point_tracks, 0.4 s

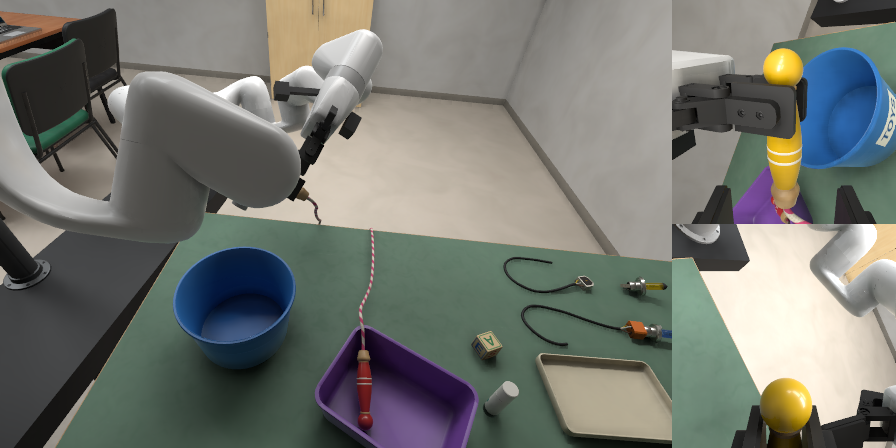R -115 -87 551, -18 -13 97, 52 -85 -2, 20. L -52 -119 593, -41 86 -29, -34 15 93, 56. Camera 604, 7 -74 -67
0: (262.0, 168.2, 0.434)
1: (258.0, 180.4, 0.551)
2: (270.6, 159.4, 0.550)
10: (333.5, 103.3, 0.628)
11: (299.9, 162.2, 0.628)
12: (311.1, 147.4, 0.557)

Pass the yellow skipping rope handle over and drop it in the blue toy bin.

0: (251.0, 174.8, 0.422)
1: (245.4, 196.1, 0.536)
2: (252.9, 186.2, 0.540)
10: (345.2, 81.6, 0.646)
11: (312.4, 138.8, 0.646)
12: (324.7, 121.6, 0.576)
